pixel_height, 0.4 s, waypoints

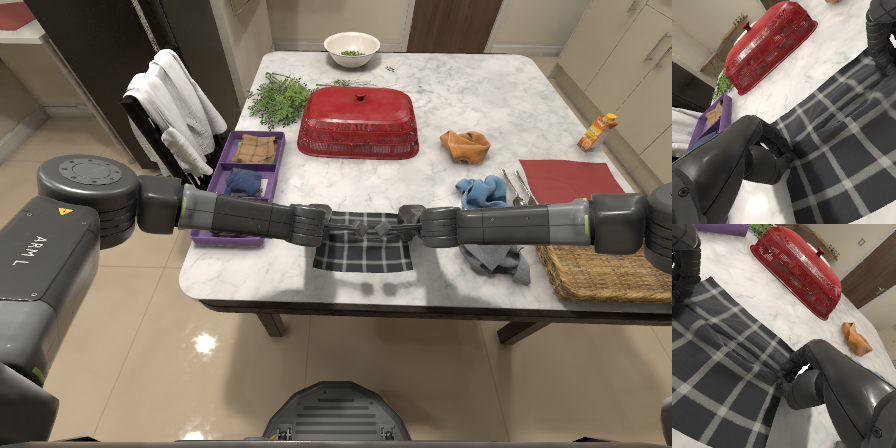R 171 625 424, 0 100 3, -5 -3 100, 0, tips 16 46 120, 20 59 125, 5 58 124, -13 55 122, -28 56 110. L -33 626 426, 0 100 2, -8 2 -100, 0, tips 17 -47 121, 21 -59 125, 4 -56 124, -13 -55 122, -28 -57 109. Base. Head 0 52. Camera 642, 0 80 60, 100 0 0

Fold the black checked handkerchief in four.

R404230042499500500500t503520490i500482493m500492497r500499500l500499500 L322230040500499500500t502479489i499517494m501505498r500502500l500502500 B501500500 E499499
